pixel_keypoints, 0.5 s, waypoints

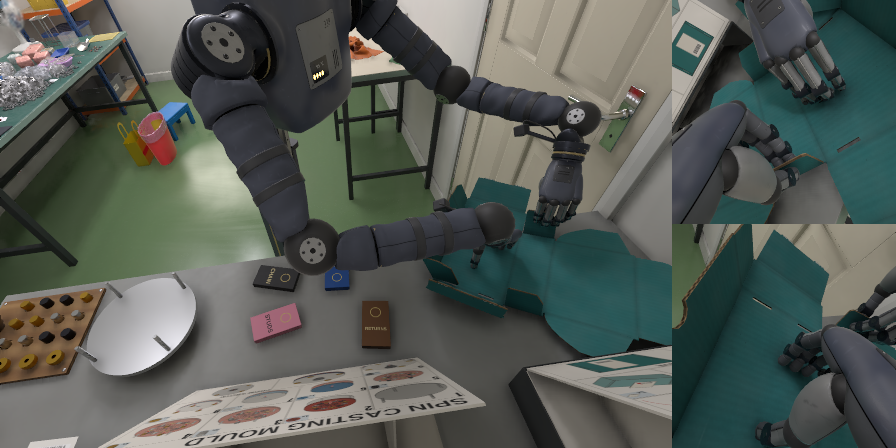R 343 66 758, 10 69 72, 64 -59 48, 65, tips 16 5 124, 22 84 125, 4 85 125, -12 87 122, -28 89 109. L 478 -15 759, 15 71 68, 47 -66 59, 0, tips 15 -38 124, 20 -51 124, 4 -52 126, -13 -53 122, -28 -49 110. Base. Camera 634, -9 -69 -71

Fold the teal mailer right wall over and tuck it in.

R654496517634565518648534513t499504501i500501500m499499500r500501500 L683422545692481510691489510t502483493i500507497m500507496r501506498l500500500 B501500500
